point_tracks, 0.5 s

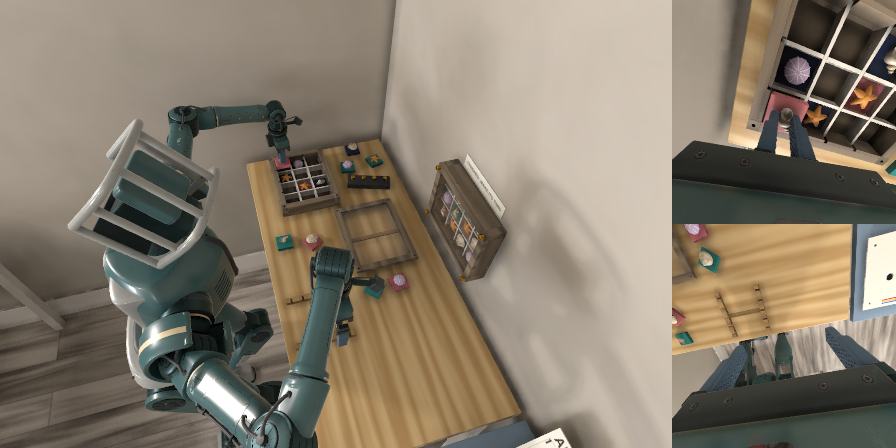R -3 203 935, 0 62 78, 28 75 -60, 110. L -204 -249 1605, 0 62 78, 38 72 -58, 16. Base. Camera 1180, 0 -62 -78
0: (333.4, 288.0, 0.841)
1: (325.6, 290.3, 0.974)
2: (342.0, 342.7, 0.897)
10: (277.3, 131.7, 1.511)
11: (282.2, 160.0, 1.595)
12: (279.3, 153.9, 1.616)
base: (0.000, 0.000, 0.000)

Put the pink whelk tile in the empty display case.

10: (277.3, 135.9, 1.528)
11: (281.8, 163.0, 1.614)
12: (279.6, 158.2, 1.630)
